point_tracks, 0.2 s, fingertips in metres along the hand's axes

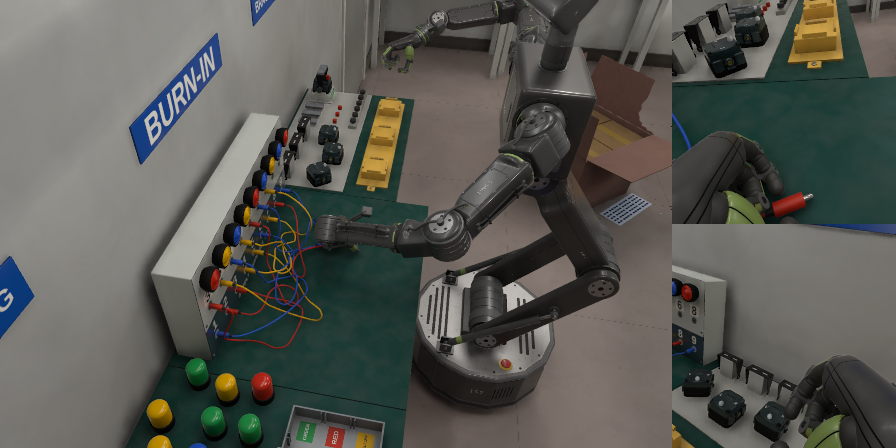R 191 -501 1736, -25 95 17, -95 -20 -24, 10, tips 18 29 106, 18 65 108, 7 43 74, -10 41 66, -21 39 59. L 49 55 1480, 42 59 69, 27 65 -71, 10, tips 18 -29 107, 18 -65 108, 6 -44 74, -10 -40 66, -21 -39 60. Base. Camera 1030, 1 -74 -67
0: (402.4, 34.9, 1.715)
1: (396.7, 72.9, 1.739)
2: (388.4, 70.4, 1.732)
3 thumb: (0.018, 0.029, 0.106)
4 index: (0.018, 0.065, 0.108)
5 middle: (0.007, 0.043, 0.074)
6 ring: (-0.010, 0.041, 0.066)
7 little: (-0.021, 0.039, 0.059)
10: (334.6, 217.0, 1.397)
11: (354.0, 246.0, 1.469)
12: (350.9, 238.8, 1.491)
13 thumb: (0.018, -0.029, 0.107)
14 index: (0.018, -0.065, 0.108)
15 middle: (0.006, -0.044, 0.074)
16 ring: (-0.010, -0.040, 0.066)
17 little: (-0.021, -0.039, 0.060)
base: (0.000, 0.000, 0.000)

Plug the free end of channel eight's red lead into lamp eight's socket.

0: (402.5, 34.9, 1.715)
1: (396.8, 72.9, 1.739)
2: (388.5, 70.4, 1.732)
4 index: (0.017, 0.065, 0.108)
6 ring: (-0.010, 0.040, 0.067)
10: (335.0, 217.5, 1.399)
11: (354.2, 246.5, 1.471)
12: (351.1, 239.3, 1.493)
13 thumb: (0.018, -0.028, 0.106)
15 middle: (0.006, -0.044, 0.075)
